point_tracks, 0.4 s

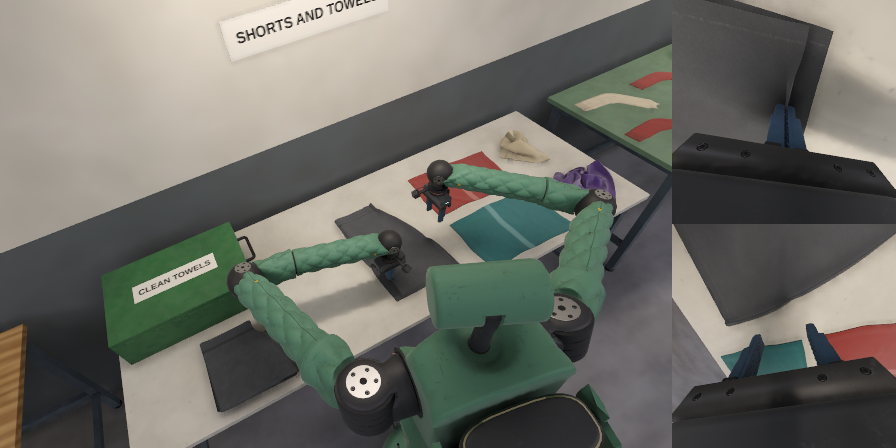R 380 -41 1512, 11 66 75, -45 -64 63, 60. L 208 200 1522, 11 66 75, -89 40 -23, 2. Base. Camera 1317, -11 -66 -75
0: (436.5, 189.9, 1.423)
1: (440.3, 218.9, 1.487)
2: (427.7, 206.0, 1.537)
10: (388.5, 256.1, 1.433)
11: (386.3, 275.8, 1.520)
12: (391.2, 273.3, 1.525)
base: (0.000, 0.000, 0.000)

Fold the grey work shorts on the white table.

10: (386.0, 257.2, 1.430)
11: (384.1, 276.7, 1.517)
12: (388.5, 274.5, 1.522)
